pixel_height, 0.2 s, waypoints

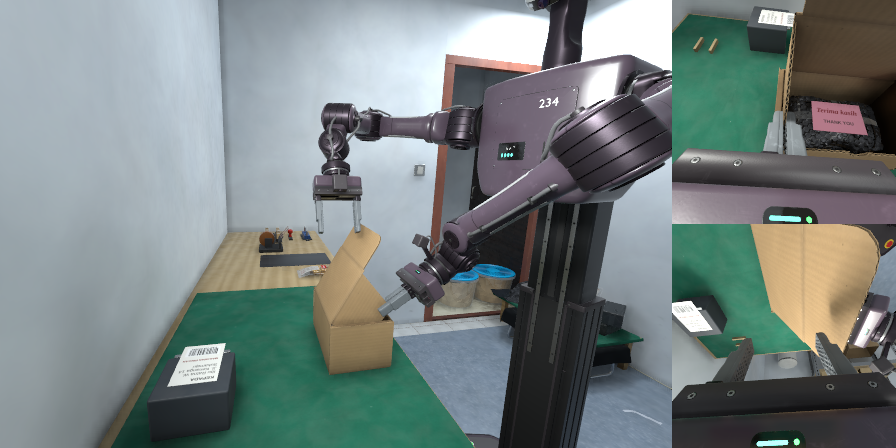R 11 134 681, 8 91 -41, 98 0 19, 74. L 110 296 610, -81 56 -19, -23 -1 97, 2. Base. Camera 442, 0 18 98, 100 -3 0

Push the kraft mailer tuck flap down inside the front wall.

R347233296500497500500 L382308145500500499498 B500500500
